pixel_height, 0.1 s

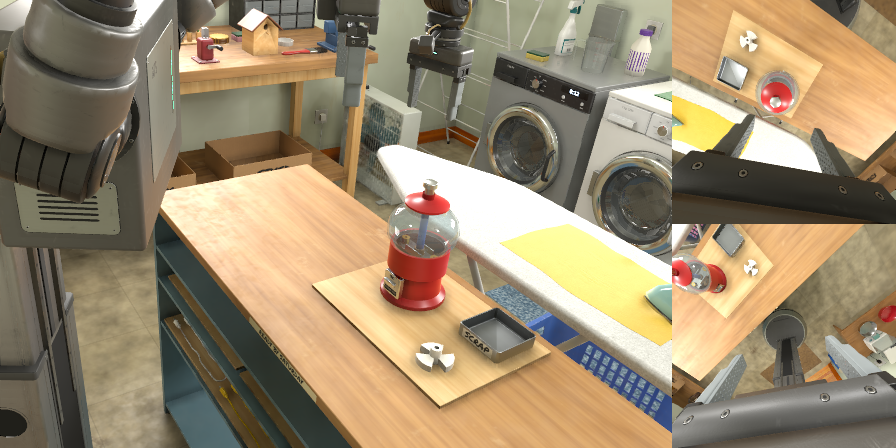R 35 248 824, 0 100 0, 7 0 -100, 110. L 215 396 1191, 0 100 0, -75 0 66, 78. Base. Camera 828, 4 49 87, 100 -8 0

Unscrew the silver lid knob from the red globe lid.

R346080579 L431112421500533500497 B500500500
